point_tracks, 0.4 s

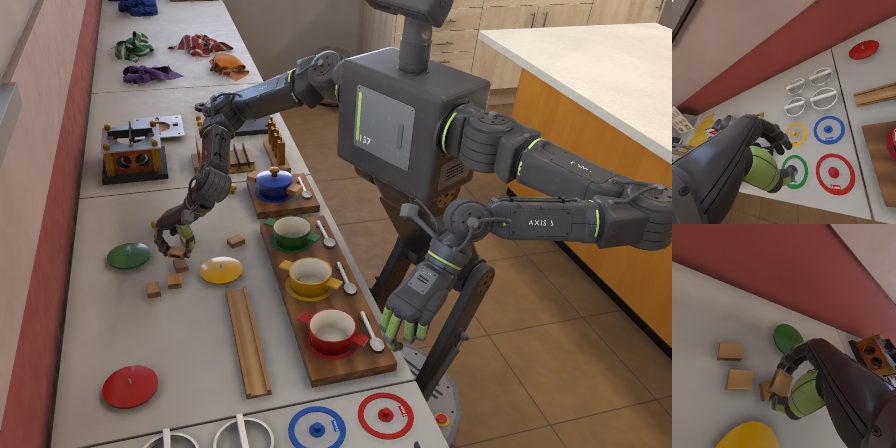R -385 65 1440, -4 83 56, -97 -16 17, 34, tips 15 21 124, 24 70 125, 6 70 125, -10 42 56, -22 42 51. L 112 185 994, -4 83 56, 73 -36 58, 23, tips 15 -28 124, 24 -66 126, 6 -65 125, -10 -40 66, -21 -39 59. Base. Camera 936, 4 -83 -56
0: (169.8, 208.3, 1.372)
1: (186.1, 251.8, 1.435)
2: (165.3, 248.1, 1.444)
3: (0.015, 0.021, 0.124)
4: (0.024, 0.070, 0.125)
5: (0.006, 0.070, 0.125)
6: (-0.010, 0.042, 0.056)
7: (-0.022, 0.042, 0.051)
10: (410.0, 278.7, 0.926)
11: (410.4, 328.3, 1.006)
12: (393.3, 340.4, 0.981)
13: (0.015, -0.028, 0.124)
14: (0.024, -0.066, 0.126)
15: (0.006, -0.065, 0.125)
16: (-0.010, -0.040, 0.066)
17: (-0.021, -0.039, 0.059)
base: (0.000, 0.000, 0.000)

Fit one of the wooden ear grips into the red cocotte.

0: (203.5, 224.0, 1.320)
1: (216.7, 265.7, 1.391)
2: (199.6, 267.1, 1.385)
3: (0.016, 0.037, 0.121)
4: (0.023, 0.062, 0.123)
5: (0.006, 0.063, 0.123)
6: (-0.011, 0.042, 0.056)
10: (410.0, 279.0, 0.926)
11: (410.4, 328.6, 1.006)
12: (393.3, 340.7, 0.981)
13: (0.015, -0.027, 0.124)
17: (-0.021, -0.040, 0.059)
